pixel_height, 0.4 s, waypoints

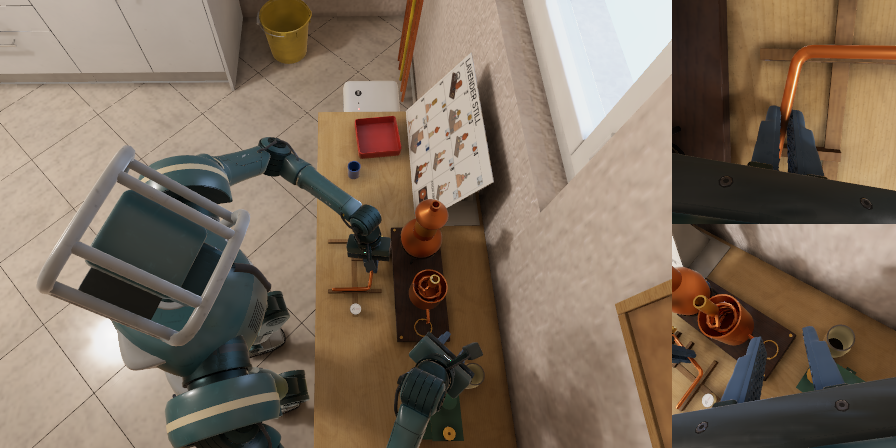R 236 948 150, 47 74 47, 71 0 -71, 35. L 92 1200 403, 13 96 -27, -97 18 17, 9. Base. Camera 1233, -1 91 41, 100 1 0

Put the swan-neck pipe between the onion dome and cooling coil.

R453345285 L384251175500500458492 B500500500
